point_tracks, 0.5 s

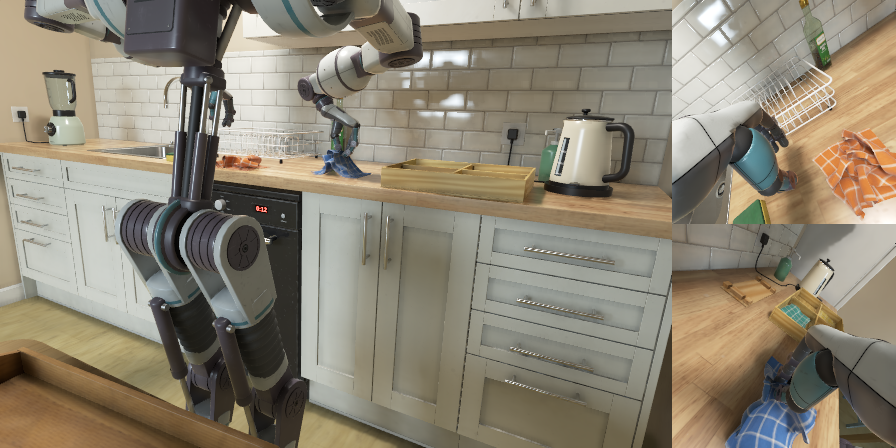R 34 -253 1535, -1 97 25, 93 10 -34, 0, tips 22 39 153, 31 59 154, 6 59 153. L -443 -394 1678, -3 97 26, -47 21 -86, 45, tips 22 -25 153, 30 -91 154, 5 -91 155. Base. Camera 1128, 3 -97 -25
0: (345.3, 116.6, 1.505)
1: (342.0, 151.4, 1.539)
2: (347.3, 151.7, 1.532)
3: (0.022, 0.039, 0.153)
4: (0.031, 0.059, 0.154)
5: (0.006, 0.059, 0.153)
10: (219.2, 88.5, 1.647)
11: (214.3, 121.1, 1.650)
12: (226.1, 120.9, 1.705)
13: (0.022, -0.025, 0.153)
14: (0.030, -0.091, 0.154)
15: (0.005, -0.091, 0.155)
base: (0.000, 0.000, 0.000)

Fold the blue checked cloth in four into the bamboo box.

0: (346.1, 111.9, 1.502)
1: (343.6, 147.0, 1.534)
2: (348.9, 147.1, 1.527)
3: (0.024, 0.068, 0.143)
4: (0.029, 0.042, 0.146)
5: (0.007, 0.051, 0.149)
10: (219.3, 88.8, 1.647)
11: (214.3, 121.3, 1.650)
12: (226.2, 121.2, 1.706)
15: (0.005, -0.091, 0.154)
